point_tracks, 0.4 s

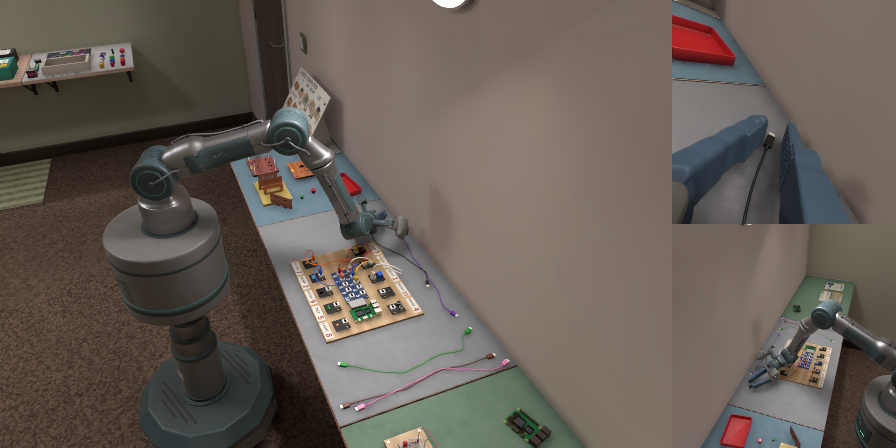R 163 -32 1796, 42 -17 89, 91 3 -42, 22. Base. Camera 1063, -3 -81 -58
0: (368.9, 219.4, 1.689)
1: (375.4, 213.9, 1.805)
2: (386.5, 214.1, 1.788)
base: (0.000, 0.000, 0.000)

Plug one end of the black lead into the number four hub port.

0: (366.1, 220.4, 1.707)
1: (375.8, 215.3, 1.820)
2: (384.9, 216.0, 1.803)
